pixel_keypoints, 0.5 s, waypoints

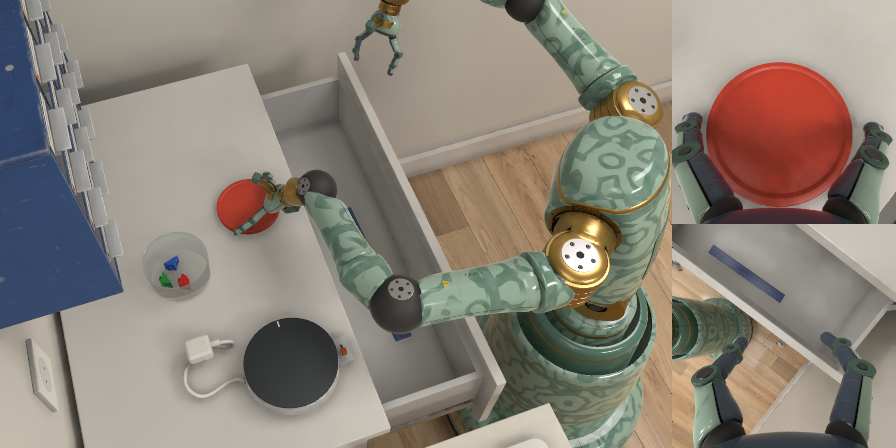R 68 -290 1385, -24 80 55, -86 -43 27, 58, tips 0 -35 97, 0 34 97. L -157 -37 1381, -73 11 68, 34 -80 49, 83, tips 0 66 86, 0 -64 87. Camera 1357, 0 -52 -85

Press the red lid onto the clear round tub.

R555164500556272499517246501t500500500i500500500 L457457502t500500500i500500499
